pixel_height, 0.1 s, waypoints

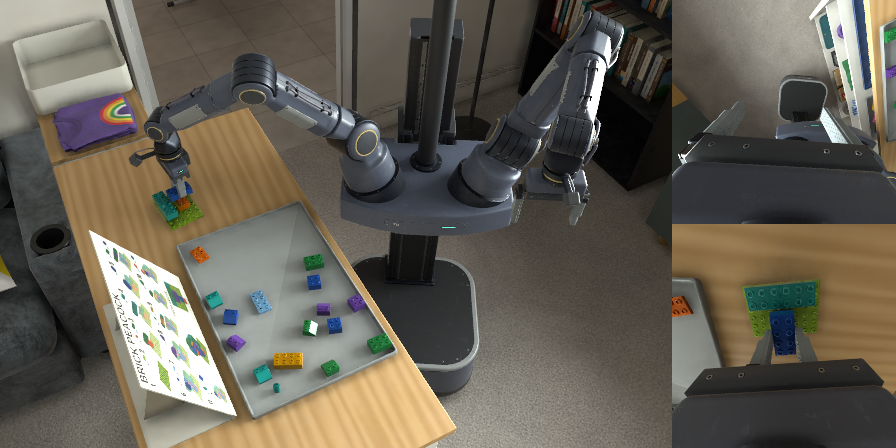R -441 1274 1264, 0 100 0, -56 0 83, 30. L 425 1038 936, 0 100 0, -100 0 7, 110. Base. Camera 1348, -1 75 66, 100 1 0

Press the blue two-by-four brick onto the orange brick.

R178188074500500500470 L543216310500500500500 B500500501
